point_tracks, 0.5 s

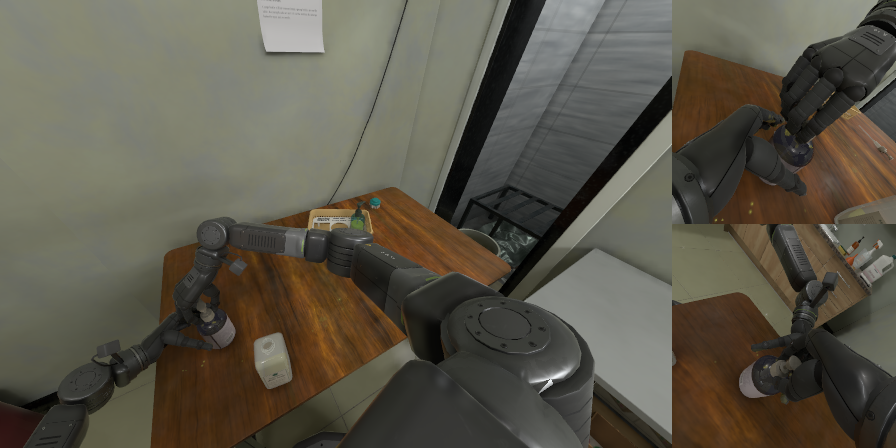R -328 227 570, -1 78 63, -65 47 -59, 19, tips 16 31 124, 20 67 126, 4 62 125, -13 58 122, -28 60 109. L -338 268 597, 84 14 52, 34 60 -72, 96, tips 15 12 123, 21 -103 125, 4 -106 125, -12 -107 122, -27 -103 103. Base. Head -42 38. Camera 673, 2 -78 -63
0: (187.1, 283.3, 0.495)
1: (213.6, 306.7, 0.582)
2: (198.3, 317.5, 0.559)
3: (0.016, 0.031, 0.124)
4: (0.020, 0.067, 0.126)
5: (0.004, 0.062, 0.125)
6: (-0.013, 0.058, 0.122)
7: (-0.028, 0.060, 0.109)
10: (151.1, 328.2, 0.535)
11: (206.6, 345.2, 0.555)
12: (209.5, 304.9, 0.639)
13: (0.015, 0.012, 0.123)
14: (0.021, -0.103, 0.125)
15: (0.004, -0.106, 0.125)
16: (-0.012, -0.107, 0.122)
17: (-0.027, -0.103, 0.103)
base: (0.000, 0.000, 0.000)
head: (-0.732, 0.664)

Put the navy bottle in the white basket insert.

0: (191.6, 265.0, 0.487)
1: (215.2, 293.7, 0.569)
2: (205.4, 299.5, 0.556)
3: (0.016, 0.059, 0.113)
4: (0.020, 0.042, 0.117)
5: (0.005, 0.056, 0.123)
7: (-0.027, 0.061, 0.109)
10: (113.8, 331.1, 0.502)
11: (174.4, 349.1, 0.522)
12: (181.9, 306.0, 0.606)
14: (0.021, -0.106, 0.124)
15: (0.004, -0.106, 0.126)
16: (-0.012, -0.106, 0.122)
17: (-0.028, -0.105, 0.102)
